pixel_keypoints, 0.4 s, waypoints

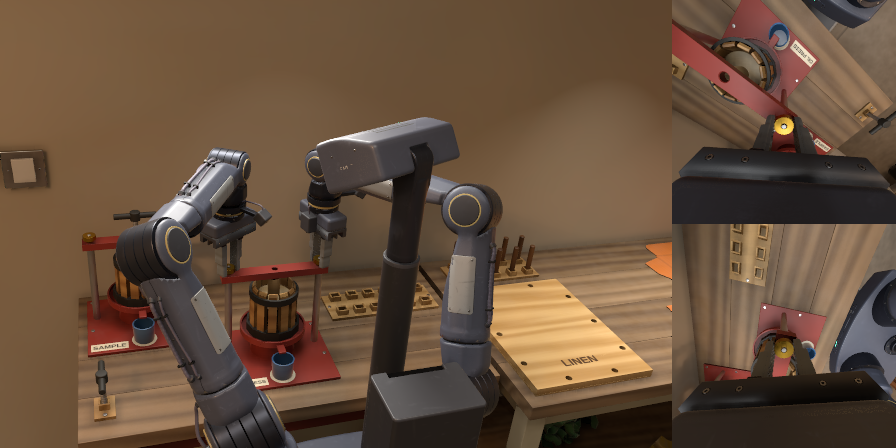R -35 73 1512, -7 89 46, 57 42 -71, 26. L -221 89 1454, -7 89 46, -62 32 -72, 26. Base. Camera 988, 7 -88 -46

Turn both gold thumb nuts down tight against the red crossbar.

R486475500481546494486553506 L393486500388565508397562493 B500500500
